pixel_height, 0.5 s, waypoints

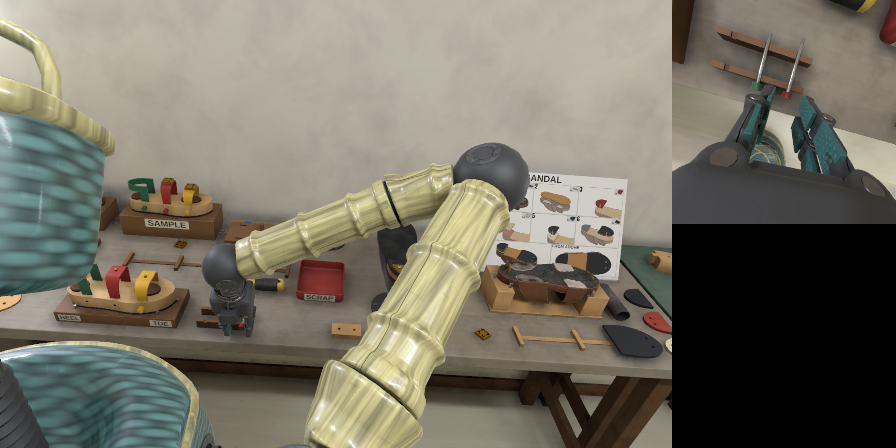R -167 730 712, 0 95 32, 100 1 -1, 34. Base. Camera 787, 4 53 84, 100 -7 0

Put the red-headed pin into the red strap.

R238332028499501499492 B500500500
